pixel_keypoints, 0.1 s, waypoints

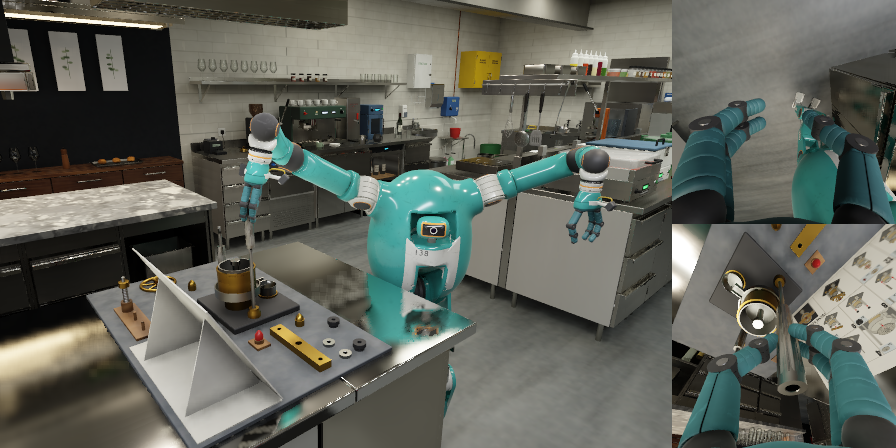R -227 -22 1175, -20 94 26, -7 25 -97, 11, tips 0 -14 145, 12 13 146, -12 17 146. L 752 41 1358, 0 95 30, -93 11 -36, 40, tips 0 29 145, 12 -28 146, -12 -28 146. Base. Camera 658, 0 -95 -30

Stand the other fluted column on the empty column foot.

R421427504416491499414493507t500519492i500488495m500478490 L750462500737519501749517499t500500500i500500500m500500500 B501500500
